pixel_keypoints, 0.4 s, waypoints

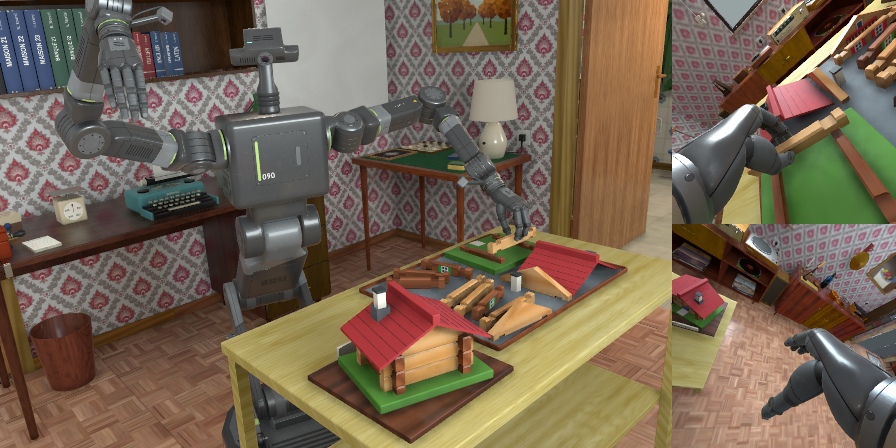R -376 -218 1106, 7 95 31, 38 26 -89, 96, tips 15 -12 123, 21 106 124, 4 106 125, -13 107 122, -28 104 102. L 500 32 1632, 17 97 15, -56 -3 83, 13, tips 15 -32 124, 24 -61 126, 6 -61 125, -10 -42 56, -22 -42 51. Base. Camera 1445, -7 -95 -31

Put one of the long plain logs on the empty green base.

R292230499301325500305332500 L673458499673520498680521505t502483494i499507497m499508496r500500500l501501501 B500500500
